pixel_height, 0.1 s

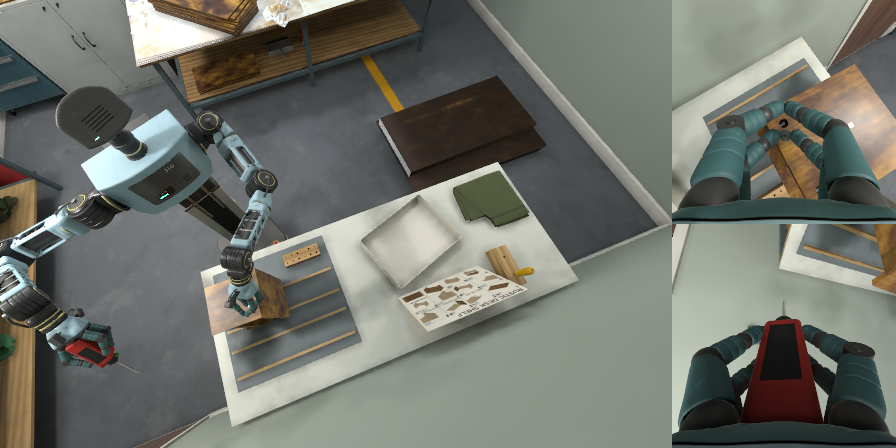R -713 825 -89, 45 67 -59, 79 0 61, 35, tips 19 -27 129, 19 24 129, -19 25 130, -19 -24 130. L -332 927 37, -7 80 -59, -98 5 19, 0, tips 19 7 130, 19 -7 130, -19 -11 131, -19 15 131. Base. Camera 1335, -4 94 34, 100 4 0

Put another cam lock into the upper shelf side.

R098352512500500500485t500531487i500456472m500455472r501544472 L247311399t500498499i500503499m500505498r500495498
